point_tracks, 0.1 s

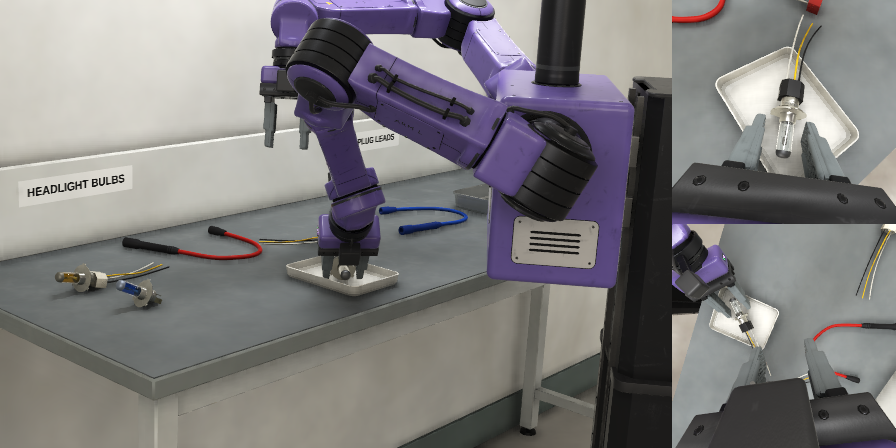R -83 -139 1887, -7 100 0, -99 -7 13, 48. L 12 73 1844, -8 57 82, 100 1 9, 44. Base. Camera 557, 4 -97 -25
0: (290.5, 69.1, 1.886)
1: (305.6, 141.4, 1.883)
2: (265.7, 139.0, 1.891)
10: (348.7, 225.9, 1.746)
11: (361.4, 267.4, 1.847)
12: (322.6, 267.3, 1.841)
base: (0.000, 0.000, 0.000)

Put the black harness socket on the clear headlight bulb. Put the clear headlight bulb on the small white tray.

0: (290.5, 69.0, 1.886)
1: (305.6, 141.3, 1.882)
2: (265.7, 138.9, 1.891)
10: (351.1, 199.3, 1.719)
11: (363.9, 242.9, 1.820)
12: (324.5, 242.7, 1.814)
